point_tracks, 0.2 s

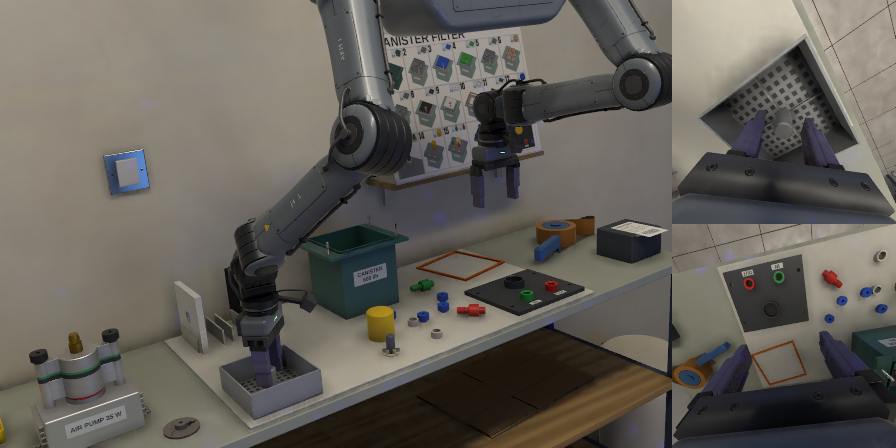R 367 -61 1614, 9 96 27, -85 22 -48, 94. L -123 273 1300, 10 96 27, -22 29 -93, 50. Base. Camera 651, -9 -96 -27
0: (493.2, 144.8, 1.581)
1: (513.2, 191.6, 1.641)
2: (476.2, 201.6, 1.587)
10: (260.3, 310.8, 1.267)
11: (262.4, 380.3, 1.267)
12: (274.3, 362.0, 1.333)
base: (0.000, 0.000, 0.000)

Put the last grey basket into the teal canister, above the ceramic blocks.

10: (260.3, 310.8, 1.267)
11: (265.5, 375.3, 1.284)
12: (271.3, 366.4, 1.316)
